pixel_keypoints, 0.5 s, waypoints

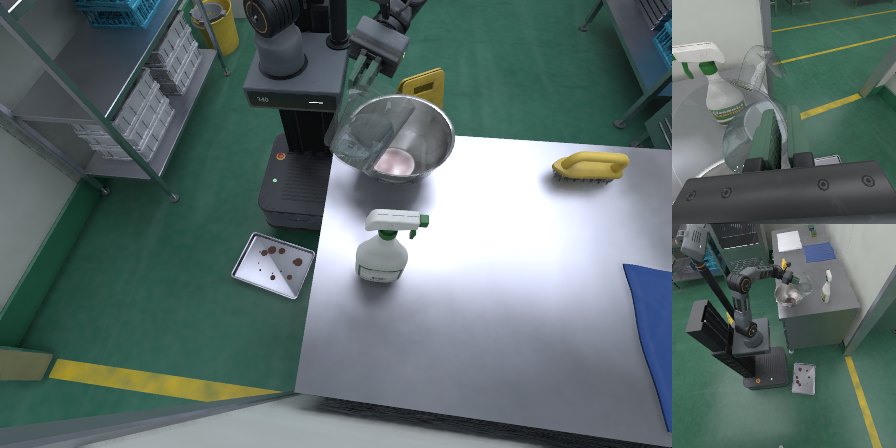R 41 -258 573, -47 88 -7, -88 -47 5, 10. Camera 1551, -4 -45 -89

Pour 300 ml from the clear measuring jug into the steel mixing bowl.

R537218531510297528500289528
